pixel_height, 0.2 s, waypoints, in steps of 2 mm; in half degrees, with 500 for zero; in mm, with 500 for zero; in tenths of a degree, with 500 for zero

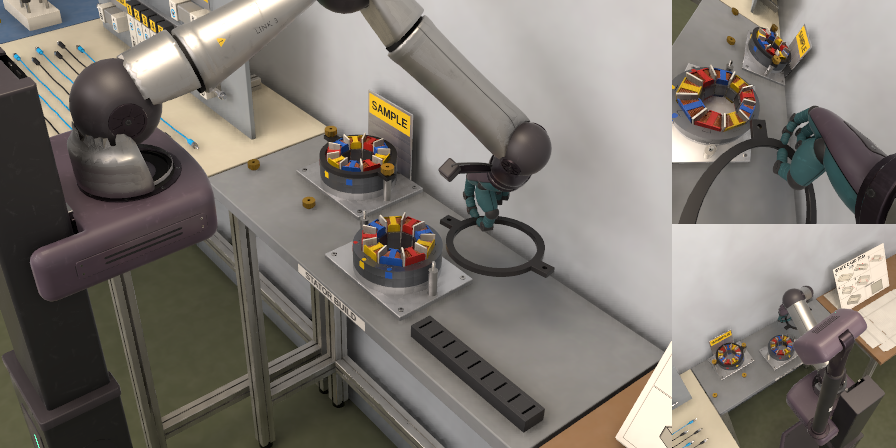R 221 839 1163, 1 100 0, -18 0 98, 1, tips 18 33 107, 21 54 108, 6 45 62, -10 42 56, -22 42 51. Base. Camera 1806, -1 58 81, 100 2 0

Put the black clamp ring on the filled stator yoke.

R438208483499504501499t500507495i500489494m500499501r500500500l500500500 B500500500
